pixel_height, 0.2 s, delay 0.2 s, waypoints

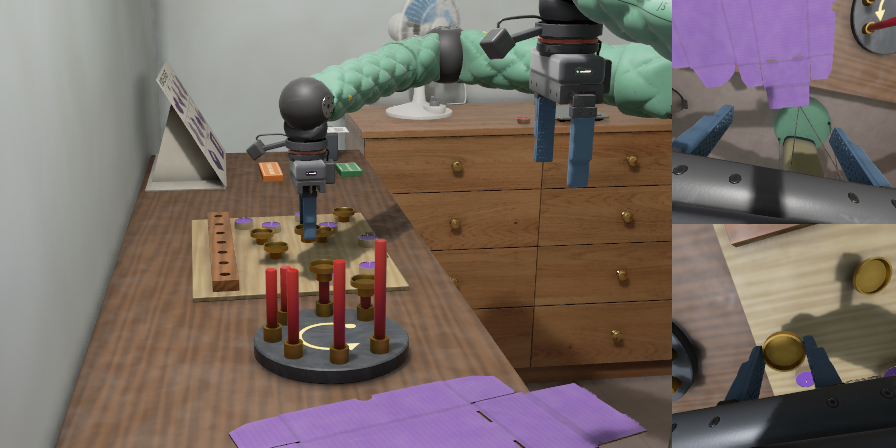R -48 446 1497, 0 100 0, -15 0 99, 44. L 246 224 1000, 0 100 0, -8 0 100, 110. Base. Camera 548, 0 28 96, 100 0 0

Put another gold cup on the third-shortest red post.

R298225131500501500492 L559161324500500500500 B500500500
